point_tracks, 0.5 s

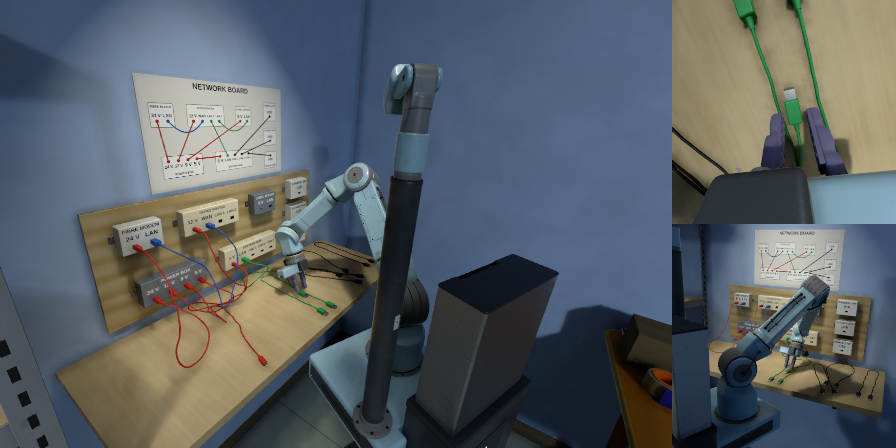R -120 224 1110, 26 96 6, -68 23 -70, 23. Base. Camera 1496, 6 -93 -36
0: (293.3, 253.0, 1.102)
1: (306.5, 282.4, 1.124)
2: (297.7, 286.7, 1.095)
base: (0.000, 0.000, 0.000)

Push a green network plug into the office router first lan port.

0: (293.5, 255.8, 1.108)
1: (304.3, 286.2, 1.122)
2: (300.2, 288.2, 1.108)
